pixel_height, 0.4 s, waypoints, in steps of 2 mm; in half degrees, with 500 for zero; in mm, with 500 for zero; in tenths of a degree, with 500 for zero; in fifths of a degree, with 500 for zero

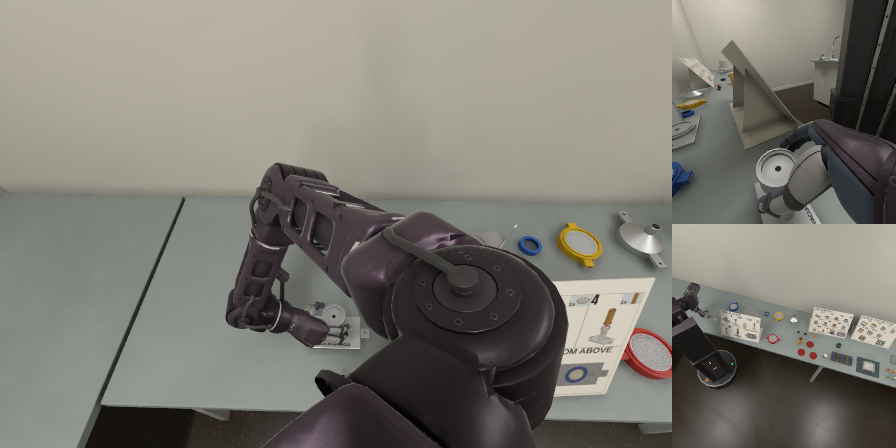R -7 681 259, 51 70 49, 70 0 -72, 62, tips 13 2 105, 20 77 106, 6 77 105, -8 34 55, -18 32 50. Base. Head -52 53. Camera 1643, 0 80 60, 100 0 0

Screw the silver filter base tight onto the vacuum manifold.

R332317481500490500499t500500500i500500500m500501500r500500499l500500500 B500500500
